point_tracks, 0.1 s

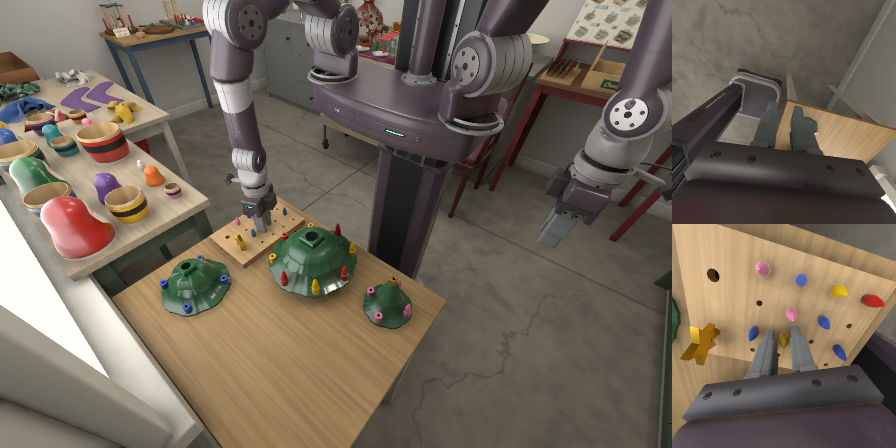R -208 2 868, -1 72 70, 26 -67 69, 22. L 377 17 528, -2 70 71, -57 58 -59, 22. Base. Camera 1429, 1 -71 -70
0: (255.9, 190.6, 0.784)
1: (259.8, 228.5, 0.853)
2: (266.0, 218.7, 0.882)
10: (592.4, 177.2, 0.443)
11: (547.8, 240.0, 0.515)
12: (551.3, 225.8, 0.540)
base: (0.000, 0.000, 0.000)

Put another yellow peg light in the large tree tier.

0: (255.8, 190.5, 0.784)
1: (260.6, 226.8, 0.858)
2: (264.9, 220.1, 0.878)
10: (592.4, 177.2, 0.442)
11: (547.8, 240.0, 0.515)
12: (551.3, 225.8, 0.540)
